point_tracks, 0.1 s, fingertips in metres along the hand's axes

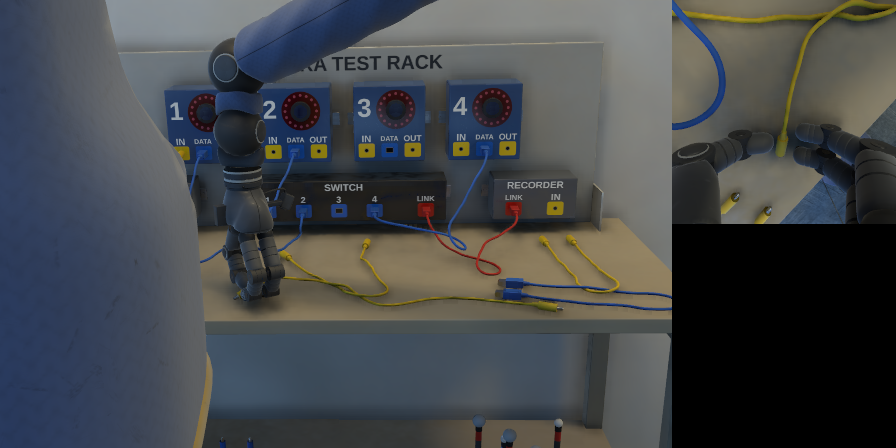R -138 111 1270, 3 96 27, 49 22 -84, 23, tips 0 -23 158, 15 22 160, -15 22 160. Camera 1294, -3 -95 -30
0: (244.9, 220.4, 1.237)
1: (244.6, 287.9, 1.288)
2: (255.2, 295.8, 1.252)
3 thumb: (0.000, -0.023, 0.158)
4 index: (0.015, 0.022, 0.160)
5 middle: (-0.015, 0.022, 0.160)

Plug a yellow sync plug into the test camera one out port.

0: (235.8, 220.8, 1.230)
1: (244.0, 286.3, 1.288)
2: (254.7, 294.2, 1.252)
4 index: (0.015, 0.023, 0.160)
